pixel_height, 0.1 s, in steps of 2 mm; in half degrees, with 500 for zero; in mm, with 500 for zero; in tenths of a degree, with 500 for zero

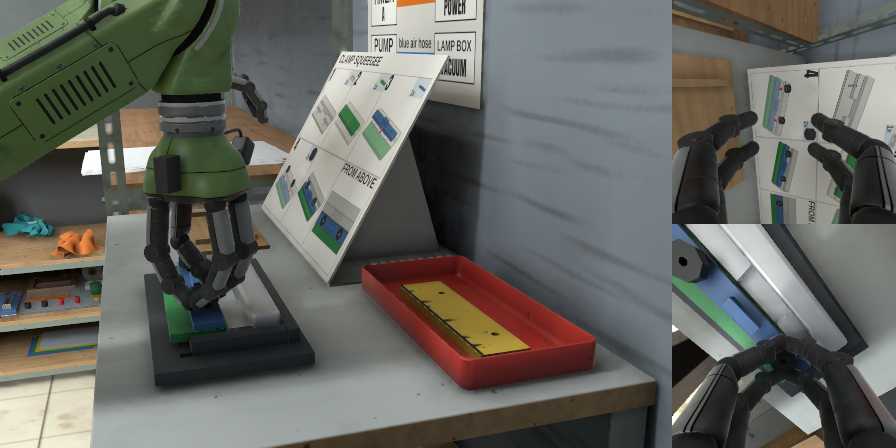R -129 228 642, 0 100 0, 92 0 -40, 0, tips 20 -3 145, 18 5 146, -18 4 145, -18 -4 145. L -149 132 1108, 61 71 34, 71 -68 15, 55, tips 18 35 146, 18 -35 147, -18 -35 146, -18 35 147. Base. Camera 1155, 0 25 97, 100 2 0

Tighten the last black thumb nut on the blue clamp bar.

R203288464500493500500t499491500i500506499m500507500r500493500 L240129511t500500500m500500500r500500500 B500500500
